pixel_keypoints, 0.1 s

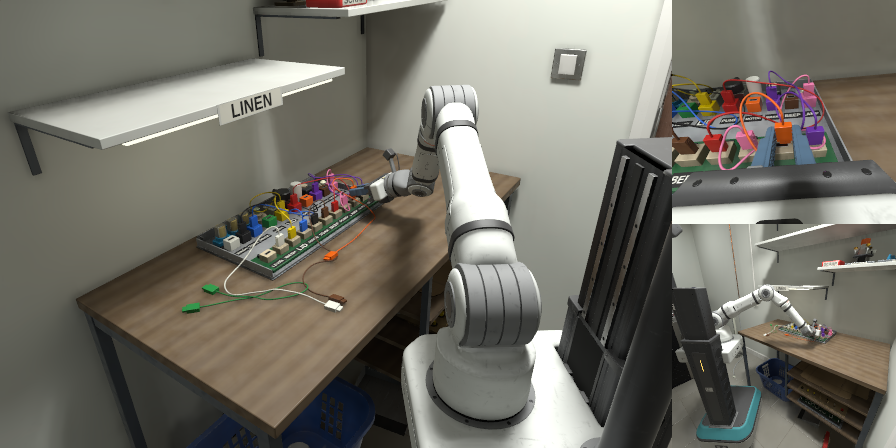R 61 -99 1432, -74 7 67, 60 -40 70, 21. Base. Camera 651, -4 -88 -47

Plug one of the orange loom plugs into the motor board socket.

R552442496518451501521448491 B500500500
